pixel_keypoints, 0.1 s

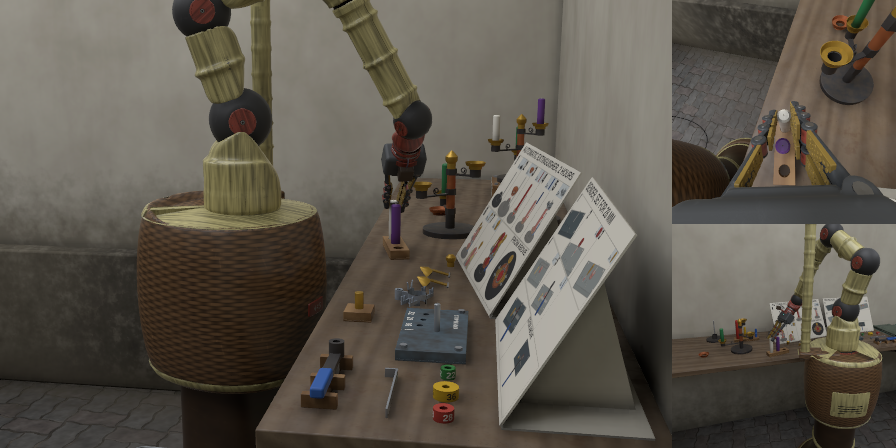R 138 -55 1991, -8 59 80, 99 -2 12, 20. Camera 499, -1 -98 -22

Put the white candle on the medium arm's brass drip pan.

R564403498554452499561453498
